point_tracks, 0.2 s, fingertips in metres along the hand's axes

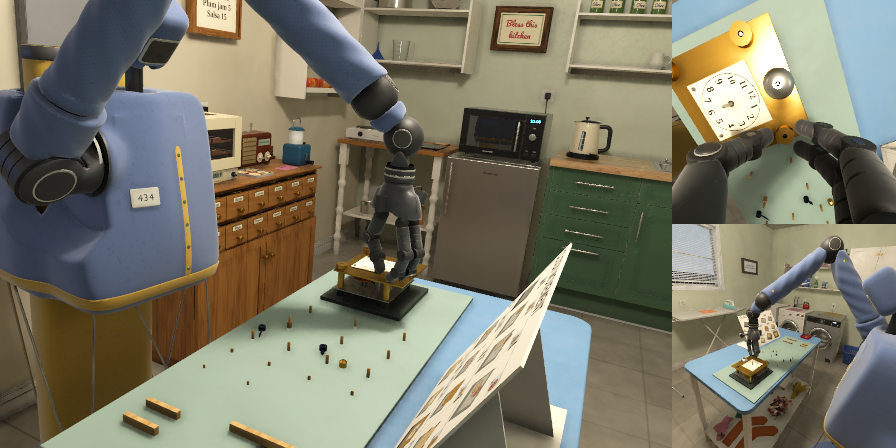R 106 89 1092, -8 96 26, 60 26 -75, 26, tips 0 -25 176, 15 23 178, -15 24 178. Base. Camera 472, 8 -96 -26
0: (394.3, 209.4, 1.061)
1: (379.9, 263.3, 1.110)
2: (395.4, 270.6, 1.075)
3 thumb: (0.000, -0.025, 0.176)
4 index: (0.015, 0.023, 0.178)
5 middle: (-0.015, 0.024, 0.178)
base: (0.000, 0.000, 0.000)

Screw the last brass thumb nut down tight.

0: (393.2, 210.4, 1.061)
1: (378.2, 265.6, 1.101)
2: (395.5, 270.0, 1.085)
3 thumb: (0.000, -0.022, 0.176)
4 index: (0.015, 0.019, 0.178)
5 middle: (-0.015, 0.019, 0.178)
